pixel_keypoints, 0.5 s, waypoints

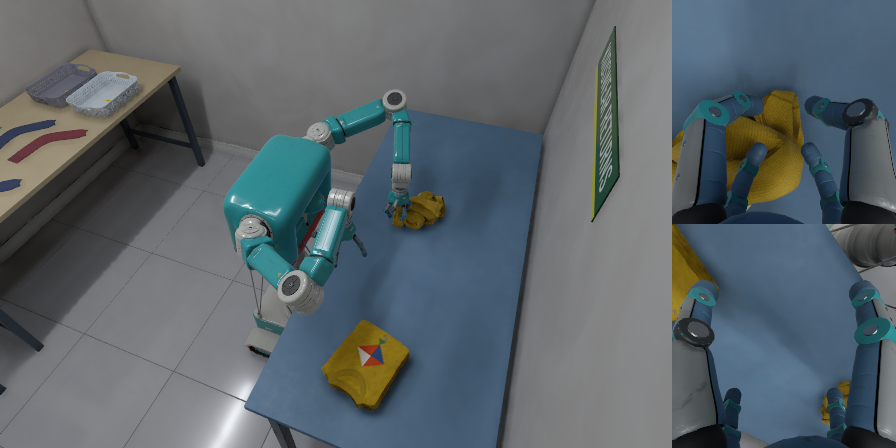R 23 76 1418, 4 66 75, 37 -71 60, 126, tips 0 -73 123, 72 0 123, 0 72 123, -72 0 123. L 247 -45 1767, 4 66 75, -92 32 -24, 51, tips 0 32 123, 32 0 123, 0 -32 123, -32 0 123. Base. Camera 1383, -4 -66 -75

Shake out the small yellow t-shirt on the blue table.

R505499498498561497514511498 L562454505551490504569481505t500500501i500500500m500500500r500500500 B500500500
